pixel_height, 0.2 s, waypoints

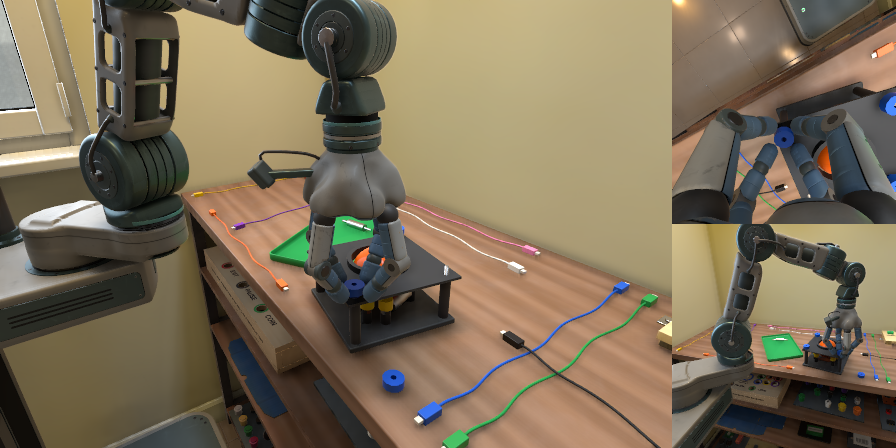R 14 246 415, 0 100 0, 67 0 74, 30, tips 0 -24 157, 24 0 157, 0 25 157, -25 0 157. Base. Camera 345, -1 38 92, 100 3 0

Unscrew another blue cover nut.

R354280099500557500501t500500500i500500500m500500500r500500500
